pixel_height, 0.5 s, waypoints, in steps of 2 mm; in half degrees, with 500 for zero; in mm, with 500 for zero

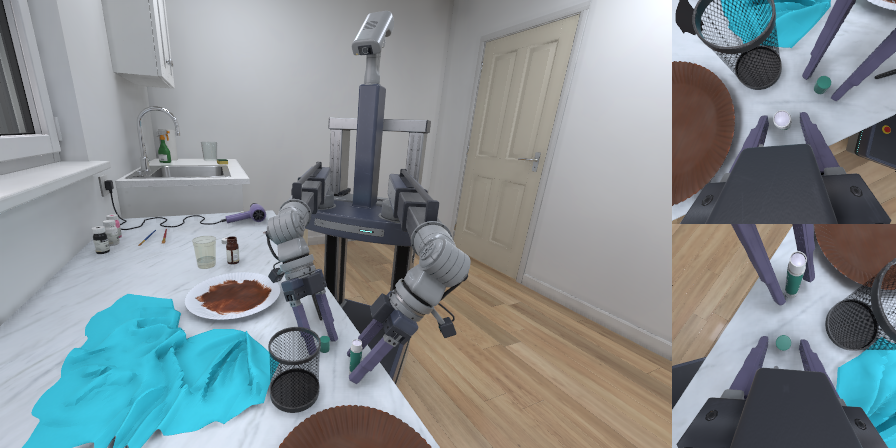R -11 402 503, 35 87 -34, -69 0 -72, 46. L 50 394 437, -55 84 -1, -2 0 100, 46. Camera 1180, 1 30 95, 100 -4 0

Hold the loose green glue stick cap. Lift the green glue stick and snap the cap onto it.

R322340389499500500457 L355362393500500500460
